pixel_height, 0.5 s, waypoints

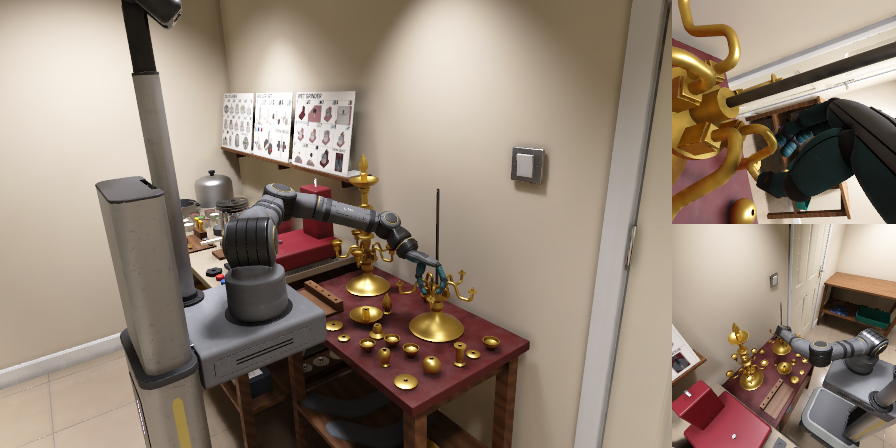R 225 552 1094, 2 90 -43, 89 -21 -41, 27, tips 13 20 104, 20 59 105, 6 59 105. Base. Camera 704, -2 31 95, 100 6 0

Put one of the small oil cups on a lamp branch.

R396276189505474505528t500485500i500514500m500514500
